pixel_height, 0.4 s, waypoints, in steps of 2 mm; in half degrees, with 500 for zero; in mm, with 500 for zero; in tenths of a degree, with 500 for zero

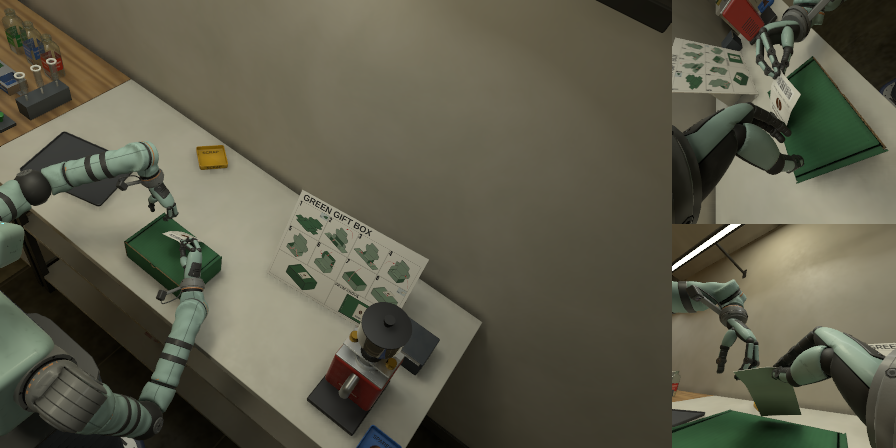R -187 1289 906, -50 22 84, 43 -77 46, 0, tips 11 35 104, 15 42 105, 4 45 105. L -270 1291 1004, -23 97 9, -91 -24 35, 31, tips 13 -18 105, 18 -61 105, 4 -61 106. Base. Camera 2316, 15 77 62, 98 -19 0

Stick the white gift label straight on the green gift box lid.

R177251501500500500500t503515494i501488495m500496498 L160215511500500500501t500500500i500500501m500500500 B500500500
